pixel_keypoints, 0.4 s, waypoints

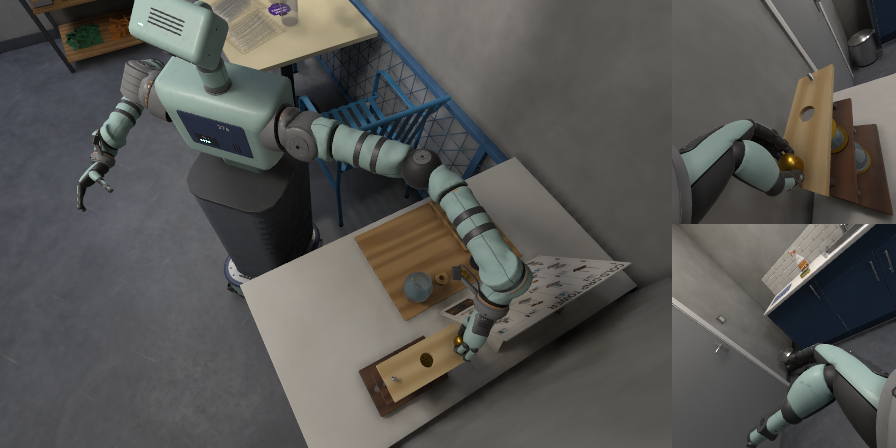R -705 -75 1063, 48 82 -31, -86 51 1, 81, tips 13 -10 103, 18 89 104, 3 90 105. L 275 256 796, -3 47 88, 28 -84 46, 19, tips 15 -24 104, 20 -55 105, 5 -55 104. Base. Camera 1115, 3 -48 -88

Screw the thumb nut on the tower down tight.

R249413500275447500246473500 L645654499619656501628687498t499501499i500496500m500497501 B500500500
